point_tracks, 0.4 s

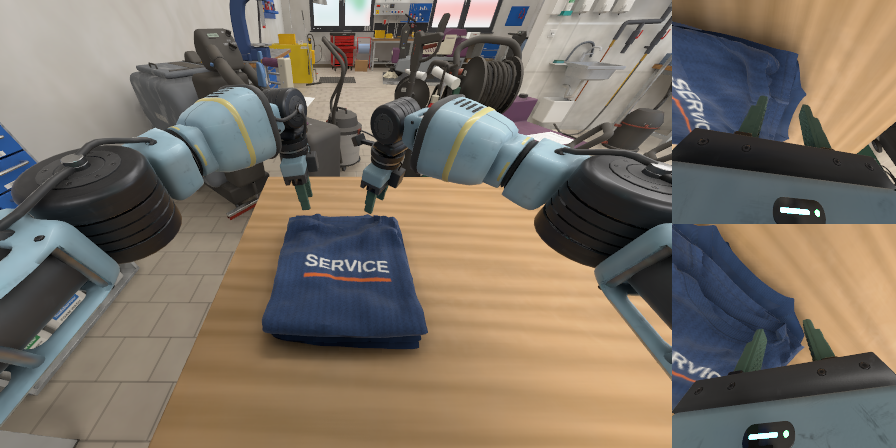R 100 -58 575, -5 64 77, 58 -61 54, 52. L -73 -64 563, 14 75 64, 1 -65 76, 45. Base. Head 0 42. Camera 434, 0 -74 -67
0: (384.3, 160.7, 0.483)
1: (367.0, 208.5, 0.555)
2: (380.6, 193.0, 0.594)
10: (293.6, 151.9, 0.486)
11: (307.2, 190.6, 0.588)
12: (304.3, 205.3, 0.538)
base: (0.000, 0.000, 0.000)
head: (-0.001, 0.733)

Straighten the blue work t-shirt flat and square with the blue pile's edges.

0: (386.1, 161.6, 0.481)
1: (365.7, 207.3, 0.559)
2: (385.4, 195.4, 0.589)
10: (293.8, 152.0, 0.486)
11: (307.3, 190.7, 0.588)
12: (304.5, 205.4, 0.539)
